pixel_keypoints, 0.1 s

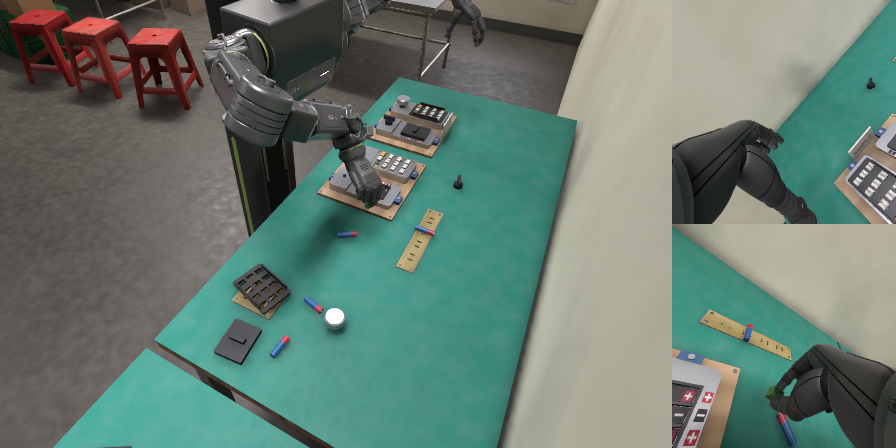R 81 -55 1009, 1 71 70, 58 56 -58, 1, tips 13 30 104, 14 49 105, 6 38 53, -8 35 47, -18 35 43. L 382 -560 1242, -1 70 72, -79 -45 43, 81, tips 13 10 103, 18 -89 104, 3 -90 105, -11 -90 102, -24 -88 86. Base. Camera 763, 0 -70 -72

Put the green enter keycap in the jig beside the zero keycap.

R537375553533433547537436553t501511497i501490496m500500500r500500500l500500500 L634158500609216500640229500 B500500500
